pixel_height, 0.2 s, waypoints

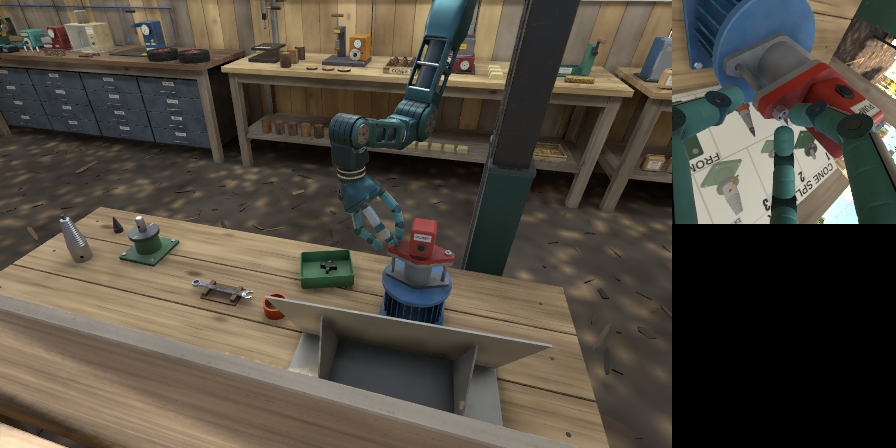R 116 478 652, 58 72 -38, 60 -70 -40, 33, tips 0 -46 153, 12 7 152, -12 7 153. Base. Camera 692, -1 56 83, 100 1 0

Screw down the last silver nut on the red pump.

R391237213499442501501t500501500i500500501m500500500 B500500500
